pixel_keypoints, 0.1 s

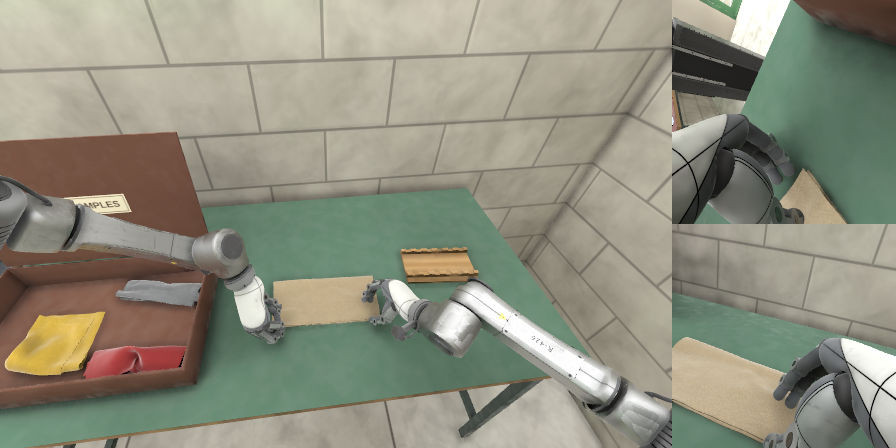R 86 208 731, -46 54 70, -12 -82 55, 35, tips 14 25 134, 25 76 136, 7 76 135, -11 43 72. L -143 226 716, 43 37 82, -13 -88 46, 35, tips 14 -25 135, 25 -76 135, 7 -76 136, -11 -44 71. Base. Camera 1511, 0 -73 -69

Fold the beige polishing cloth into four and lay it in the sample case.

R564599491537649486531611494t500500500i500500500m500500500r500501499 L406632492440624494440664486t500500500i500500500m500500500r500500500 B500500500
